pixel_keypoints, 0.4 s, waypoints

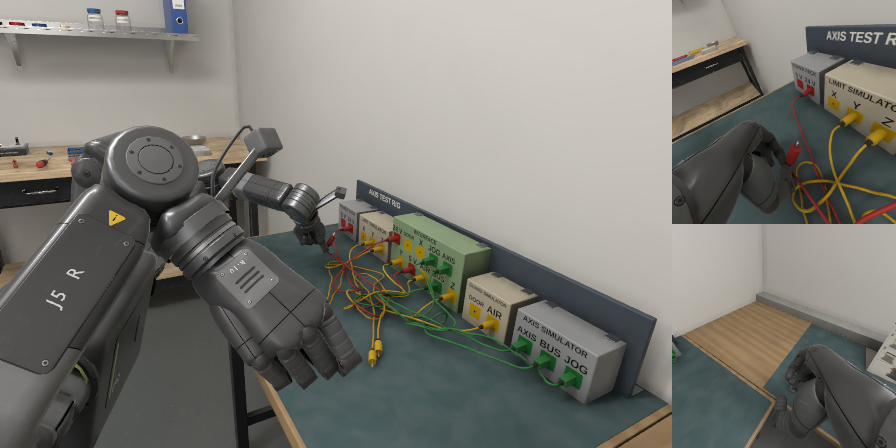R -10 124 405, 34 72 61, 65 28 -70, 13, tips 17 27 106, 17 67 107, 6 43 74, -10 41 66, -22 39 59. L -31 72 1189, 34 84 42, 27 34 -90, 0, tips 18 -36 107, 20 -48 107, 7 -44 68, -10 -42 61, -22 -40 55. Base. Camera 531, 2 -94 -35

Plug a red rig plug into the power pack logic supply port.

R433571502479683498497705506t500500500i500500500m500500500r500500500l500500500 L464471561481525557478520562t500495497i501504497m500500501r500500500l501500501 B500500500
